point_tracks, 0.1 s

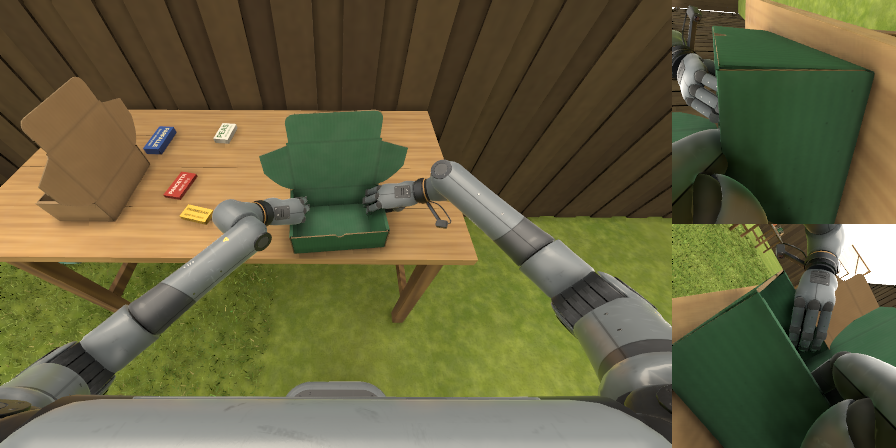R 121 -41 783, -30 24 92, -95 -10 -28, 20, tips 16 32 122, 25 68 125, 6 69 124, -15 69 121. L -120 -39 772, -3 -22 98, -100 3 -2, 4, tips 16 -35 124, 24 -55 125, 6 -55 124, -13 -54 121. Base. Head 0 54. Camera 644, 0 -59 -81
0: (396.9, 195.2, 0.672)
1: (382.2, 209.7, 0.789)
2: (369.8, 208.1, 0.778)
3: (0.016, 0.032, 0.122)
4: (0.025, 0.068, 0.125)
5: (0.006, 0.069, 0.124)
6: (-0.015, 0.069, 0.121)
10: (287.4, 217.8, 0.655)
11: (289.3, 209.6, 0.772)
12: (297.5, 209.4, 0.772)
13: (0.016, -0.035, 0.124)
14: (0.024, -0.055, 0.125)
15: (0.006, -0.055, 0.124)
16: (-0.013, -0.054, 0.121)
base: (0.000, 0.000, 0.000)
head: (0.002, 0.947)

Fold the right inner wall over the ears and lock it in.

0: (394.8, 199.8, 0.667)
1: (380.0, 208.7, 0.786)
2: (371.9, 208.1, 0.780)
3: (0.019, 0.045, 0.118)
4: (0.024, 0.057, 0.121)
5: (0.006, 0.063, 0.122)
6: (-0.015, 0.064, 0.120)
10: (287.3, 219.9, 0.660)
11: (289.9, 210.8, 0.776)
12: (296.8, 210.6, 0.777)
13: (0.020, -0.063, 0.112)
14: (0.023, -0.043, 0.120)
15: (0.006, -0.047, 0.121)
16: (-0.013, -0.047, 0.118)
head: (-0.001, 0.946)
